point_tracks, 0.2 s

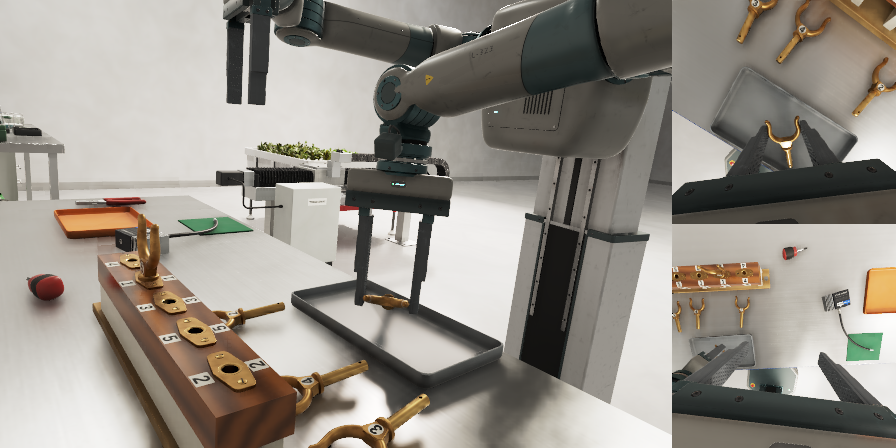R -142 -199 736, -8 97 22, -42 -23 88, 128. L 67 98 621, -9 99 13, -98 -12 19, 59. Camera 274, 8 -97 -22
0: (246.2, 13.1, 0.709)
1: (256.7, 95.2, 0.671)
2: (232.6, 95.8, 0.801)
10: (396.2, 207.4, 0.605)
11: (356.5, 293.5, 0.628)
12: (416.4, 302.4, 0.613)

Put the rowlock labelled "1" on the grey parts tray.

0: (246.4, 12.8, 0.710)
1: (256.8, 94.9, 0.671)
2: (232.7, 95.5, 0.801)
10: (393.9, 227.3, 0.594)
11: (358.9, 313.0, 0.623)
12: (409.2, 321.1, 0.611)
